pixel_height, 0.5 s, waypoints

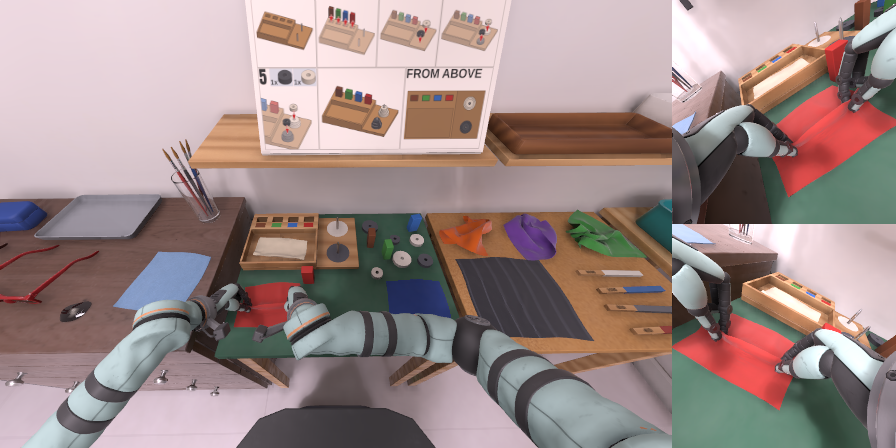R -118 552 209, -38 93 -1, 0 2 100, 0, tips 14 46 102, 13 58 104, 5 39 54. L -219 553 216, 31 95 0, 0 0 -100, 0, tips 13 -36 106, 13 -47 106, 5 -38 53. Base. Head 0 37. Camera 567, 0 75 67, 100 0 0

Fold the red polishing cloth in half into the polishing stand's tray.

R285305040501500500500t502514493i502484495m500499499 L243302039499500499500t501488496i502511496m500500500 B500500500
